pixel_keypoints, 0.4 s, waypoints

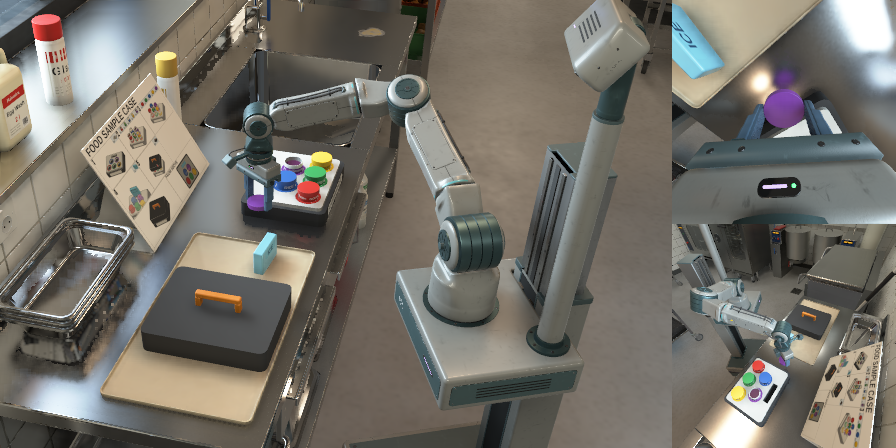R -192 -60 2011, -5 81 58, -73 -43 53, 56. Base. Camera 1217, 4 -81 -58

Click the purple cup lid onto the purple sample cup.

R446341544455409545436396540 B500500500
